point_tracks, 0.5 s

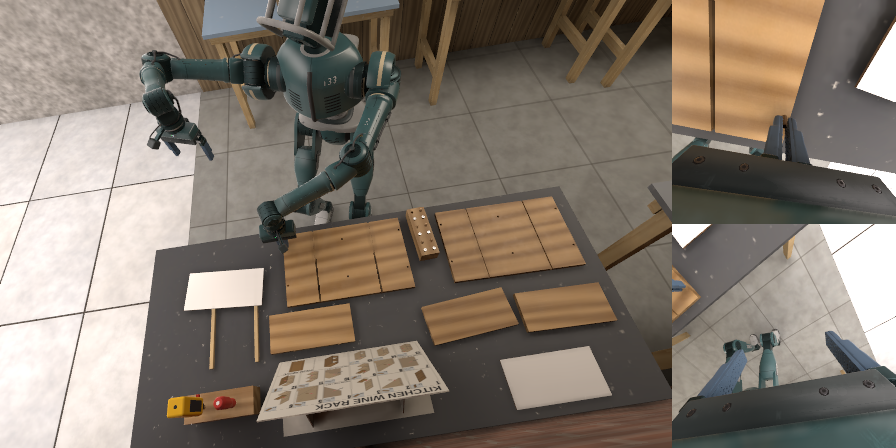R -454 -224 1101, 9 48 87, -97 -15 18, 110. L -180 70 1197, 8 48 88, -99 16 0, 6. Base. Camera 1105, -8 -48 -87
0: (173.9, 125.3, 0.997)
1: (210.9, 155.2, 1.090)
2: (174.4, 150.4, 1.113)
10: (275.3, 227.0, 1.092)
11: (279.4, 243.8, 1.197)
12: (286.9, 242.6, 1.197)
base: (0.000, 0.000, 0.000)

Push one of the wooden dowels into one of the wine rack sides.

0: (173.9, 125.4, 0.997)
1: (210.9, 155.3, 1.089)
2: (174.4, 150.5, 1.113)
10: (276.6, 228.9, 1.102)
11: (281.5, 245.2, 1.207)
12: (287.1, 244.3, 1.207)
